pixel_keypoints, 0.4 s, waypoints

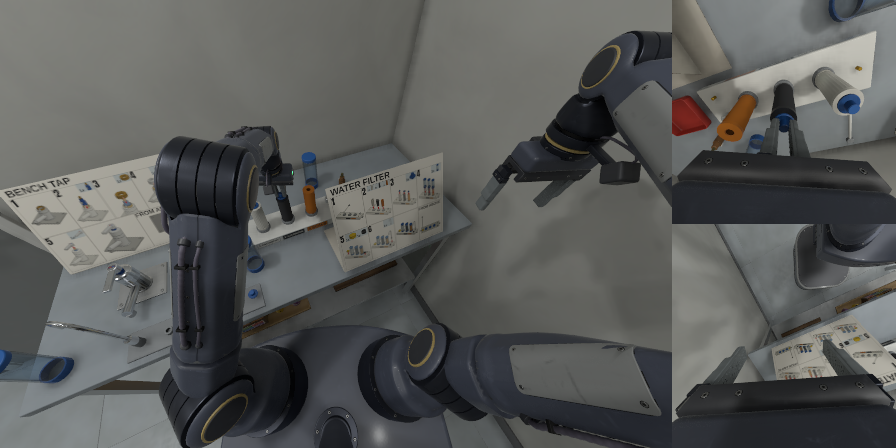R 345 -45 438, 0 59 80, -100 6 -4, 110. L -184 -103 742, -2 43 90, -100 2 -2, 13. Base. Camera 720, 0 -59 -80

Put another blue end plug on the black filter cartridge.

R724385501706462500642467501 L436420510441454509447454508 B500500500
